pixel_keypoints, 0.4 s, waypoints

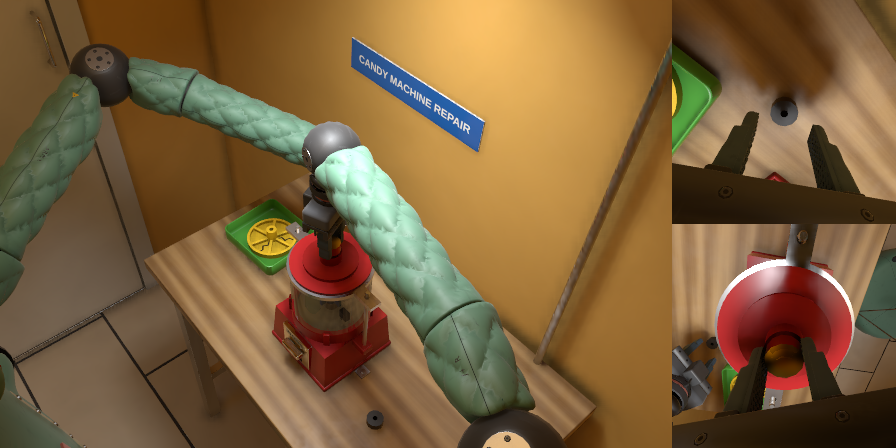R -8 35 1106, -1 68 73, -47 64 -61, 33. L 26 23 1425, 0 69 73, 95 23 -21, 48. Base. Camera 1121, 1 -69 -73

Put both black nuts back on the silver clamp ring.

R494453499506526486482531511 L512456500 B500500500
